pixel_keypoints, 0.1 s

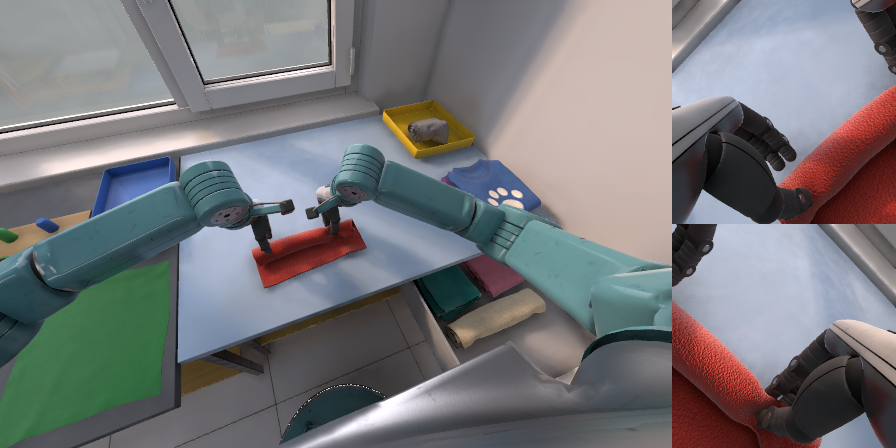R -13 2 578, 2 72 69, -39 -63 67, 6, tips 15 27 125, 22 48 125, 3 49 126. L -152 38 531, 13 75 65, 29 60 -74, 30, tips 15 -24 124, 21 -69 125, 5 -70 125. Base. Head -20 54. Camera 1205, 0 -58 -81

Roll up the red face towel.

R491438504496505507492497499t502519495i498491496m501494497 L412462509432540508430515515t500500500i500500501m500500500 B500500500
